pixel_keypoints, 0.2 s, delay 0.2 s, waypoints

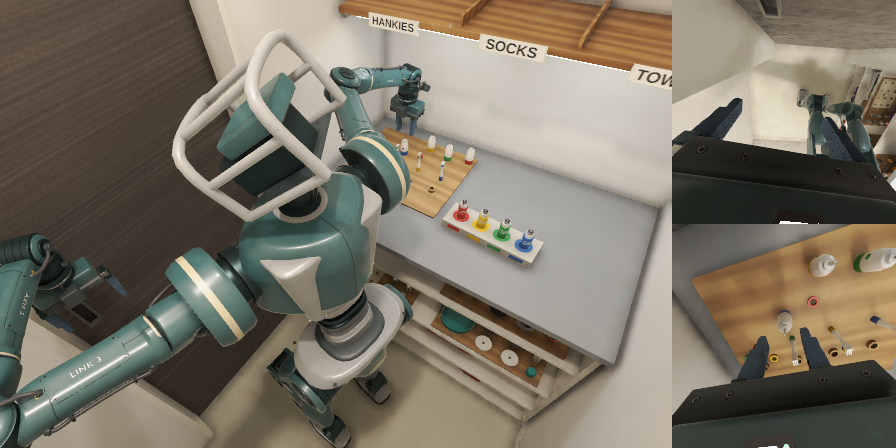R 253 -342 1342, 8 64 77, 76 45 -46, 44. L -530 184 813, 8 64 76, 72 -57 40, 110. Base. Camera 943, -9 -64 -76

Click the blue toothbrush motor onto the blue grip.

R570314500561354500576363500 L224580500 B499500500
